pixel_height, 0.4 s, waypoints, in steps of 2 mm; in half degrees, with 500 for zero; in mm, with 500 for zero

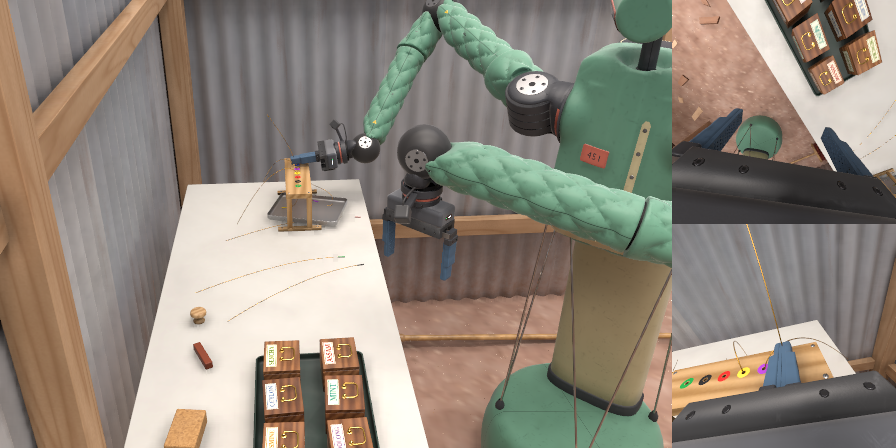R -117 811 1839, -99 15 -8, -8 0 100, 0. L 146 648 1033, 0 100 0, -76 0 65, 110. Camera 1740, 0 49 87, 100 0 0

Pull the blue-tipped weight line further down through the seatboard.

R291150478500500500501 L416259546500500500500
